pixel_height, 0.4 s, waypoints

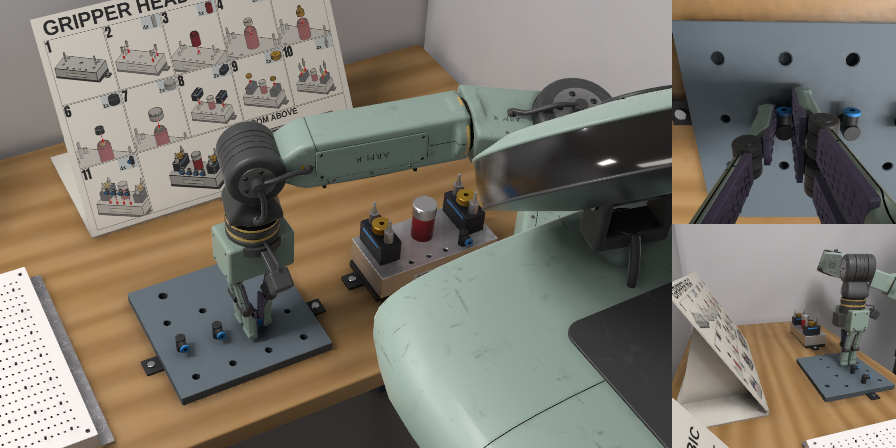R -73 1033 940, 0 100 0, -89 0 -46, 11. Base. Camera 1070, 2 68 73, 100 -3 0

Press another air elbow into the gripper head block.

R255301060500500500489 B500500500
